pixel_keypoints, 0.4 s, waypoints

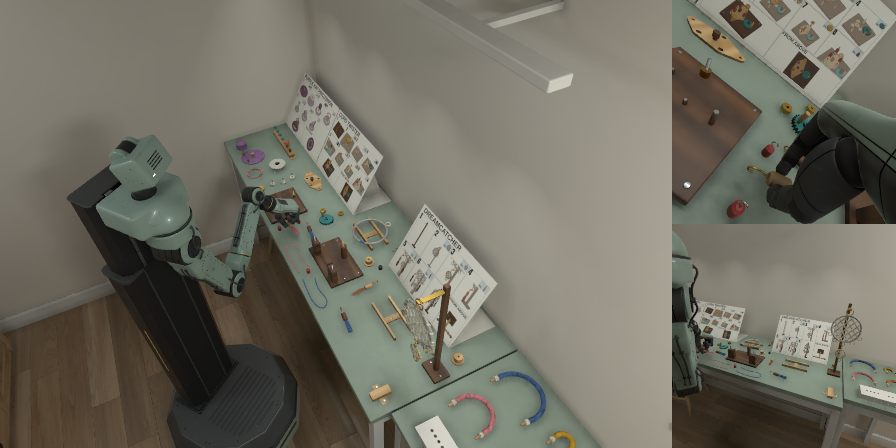R -199 -6 2133, 8 70 71, 88 -38 27, 4, tips 20 39 148, 21 72 150, 8 53 80, -14 50 71. Base. Camera 1519, -7 -71 -70

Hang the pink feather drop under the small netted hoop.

R456455455458481466461480464t500504499i500496499m500500500r500500500 B500500500
